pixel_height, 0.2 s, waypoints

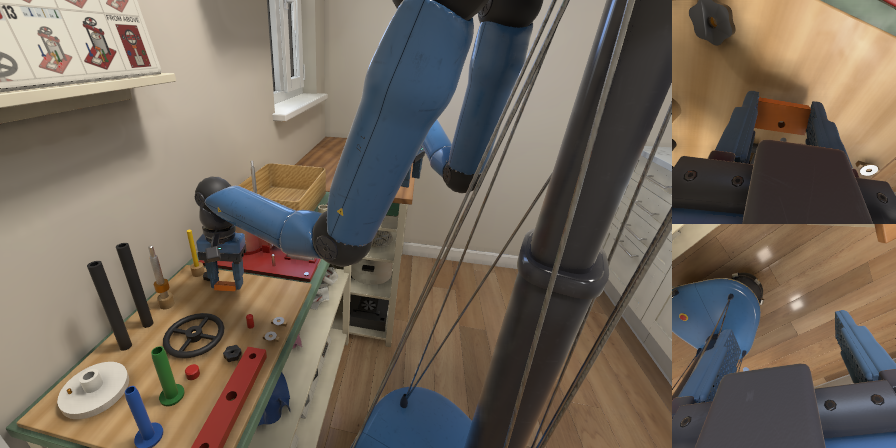R 261 415 1128, 0 100 0, 53 0 85, 94. L -256 505 662, -2 100 -1, 100 2 -5, 48. Base. Camera 557, 0 47 88, 100 -1 0

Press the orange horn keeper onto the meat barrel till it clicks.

R410178142 L228280053499525496490 B500500500
